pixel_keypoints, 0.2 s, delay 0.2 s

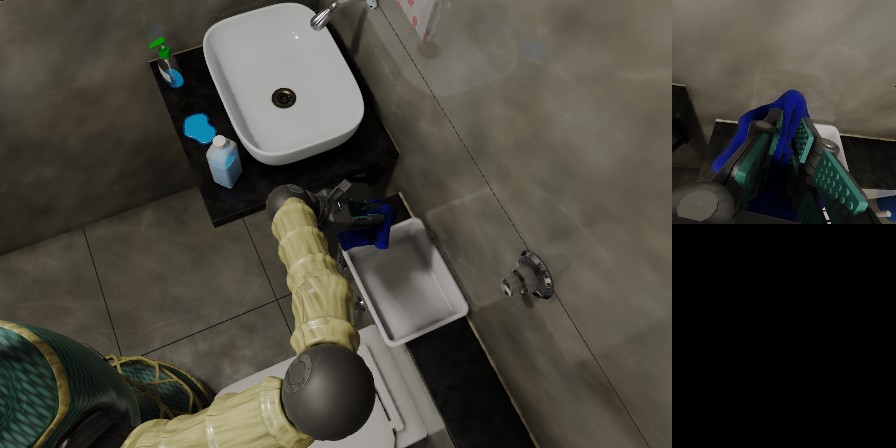R 77 -18 1252, 75 7 66, 24 90 -37, 15. Camera 2108, 6 -40 -92

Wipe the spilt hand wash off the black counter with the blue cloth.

R492479497531476496534493498
